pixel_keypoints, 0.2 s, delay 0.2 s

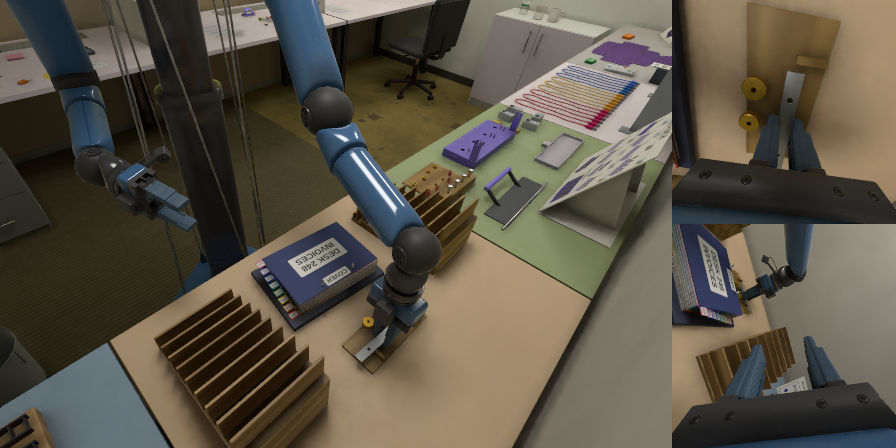R -280 -19 655, 87 43 -24, 8 -62 -78, 50. L 95 216 699, -14 78 61, 69 52 -50, 17. Base. Camera 656, 5 -73 -68

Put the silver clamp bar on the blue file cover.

R300444500 L561571458550642469543631457 B500500500
